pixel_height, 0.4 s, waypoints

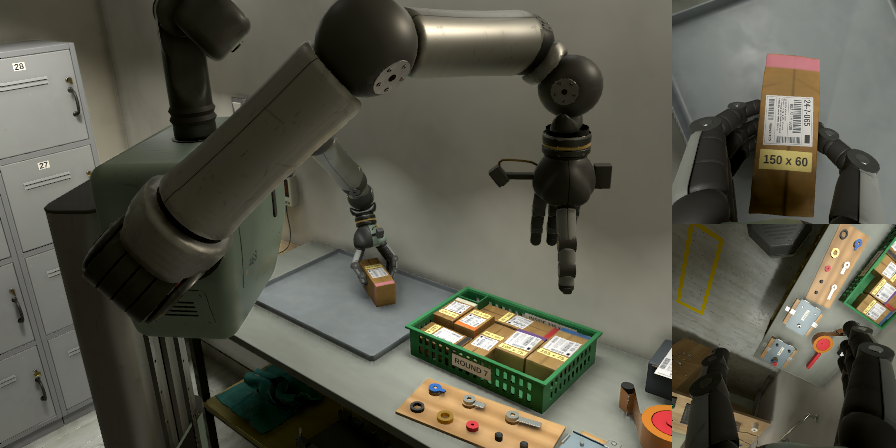R 281 392 805, 0 100 0, 18 0 98, 126, tips 0 -75 145, 23 74 147, 0 74 147, -23 74 147. L 58 811 1604, 14 89 -44, -96 0 -30, 53, tips 0 38 145, 23 -31 147, 0 -32 147, -23 -32 147. Base. Camera 869, -3 37 93, 100 7 0

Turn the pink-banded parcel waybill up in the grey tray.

R557255477500500500500 L376279050494498498485t500487498i500507499m500507499r500508499 B500500500
